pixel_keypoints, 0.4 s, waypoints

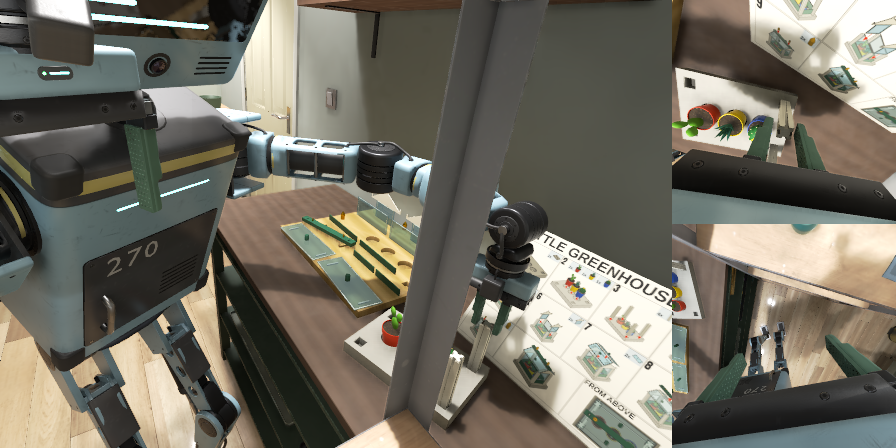R -198 -3 279, -7 89 44, -50 35 -79, 110. L 287 187 693, -6 90 44, 71 35 -61, 30. Base. Camera 600, 7 -89 -44

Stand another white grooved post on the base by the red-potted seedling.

R195232500 L651513568651601561625582566 B500500500
